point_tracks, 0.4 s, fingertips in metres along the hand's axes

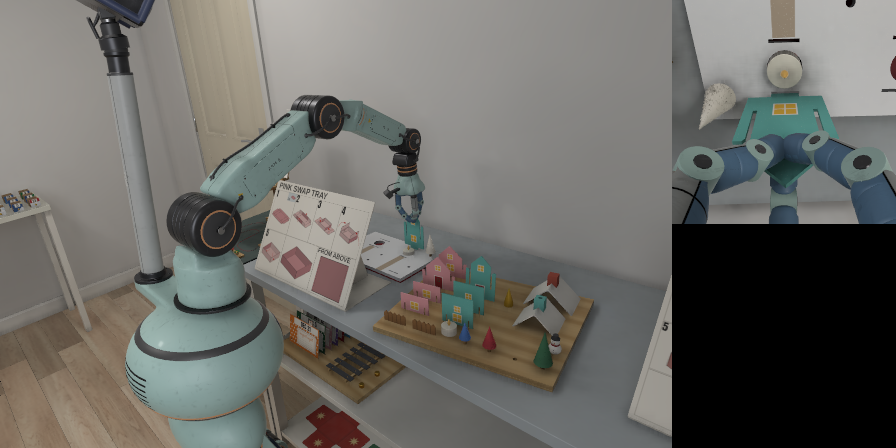R 240 -19 1501, 16 90 41, -16 -39 91, 0, tips 0 -7 146, 6 3 146, -9 5 147. Base. Camera 701, -10 -92 -38
0: (407.7, 181.3, 1.452)
1: (412.4, 218.2, 1.492)
2: (410.4, 215.8, 1.510)
3 thumb: (0.000, -0.007, 0.146)
4 index: (0.006, 0.003, 0.146)
5 middle: (-0.009, 0.005, 0.147)
base: (0.000, 0.000, 0.000)

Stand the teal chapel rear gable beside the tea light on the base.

0: (408.4, 183.3, 1.454)
1: (412.8, 220.2, 1.494)
2: (410.8, 217.7, 1.512)
3 thumb: (0.000, 0.003, 0.141)
4 index: (-0.005, 0.002, 0.140)
5 middle: (0.010, -0.005, 0.135)
